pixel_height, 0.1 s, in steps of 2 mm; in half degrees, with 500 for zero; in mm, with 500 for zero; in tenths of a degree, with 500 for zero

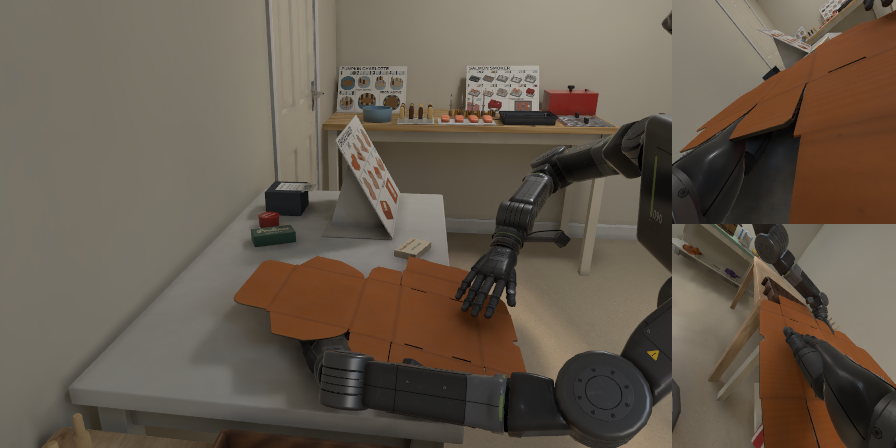R 310 545 933, -16 95 -25, -52 -30 -80, 28, tips 56 104 75, 26 140 101, 5 154 102, -18 143 100, -40 123 85. L -7 576 763, -7 92 40, 16 40 -90, 28, tips 56 -104 75, 27 -143 97, 4 -150 106, -18 -145 97, -40 -123 85. Base. Camera 1330, 0 35 94, 100 1 0

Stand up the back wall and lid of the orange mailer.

R483321395499522500501t500500500i500503496m500500499r500502496l500499500 L336382378500500500499t500500500i500500500m500497496r500499500l500500500 B500500500
